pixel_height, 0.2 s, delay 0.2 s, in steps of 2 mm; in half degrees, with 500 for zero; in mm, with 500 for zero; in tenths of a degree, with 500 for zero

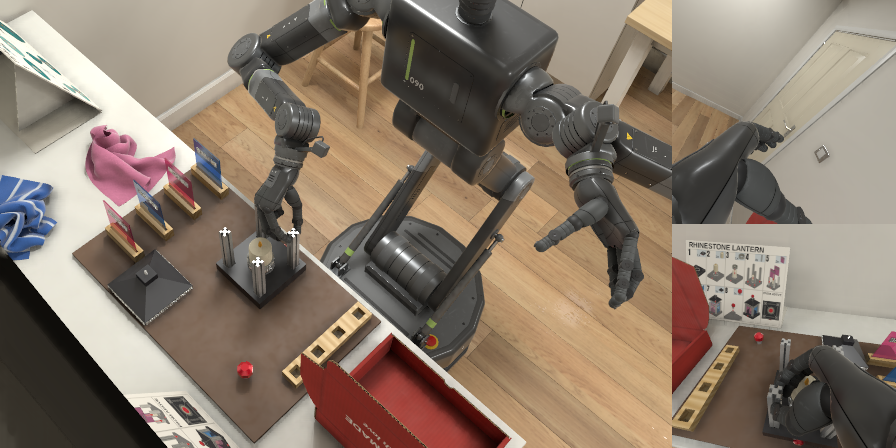R -25 1257 795, 34 84 -43, -79 1 -61, 12, tips 15 32 124, 24 59 126, 7 58 125, -10 40 61, -20 37 58. L 371 832 482, -60 19 -77, -79 -4 61, 96, tips 15 12 123, 21 -106 124, 4 -106 125, -13 -107 122, -28 -104 102. Base. Camera 2205, 5 84 55, 100 -5 0

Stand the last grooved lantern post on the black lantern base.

R289232473500500500506t500497500i500502500m500503500r500500500l500501499 L580268687500500500500 B500500500
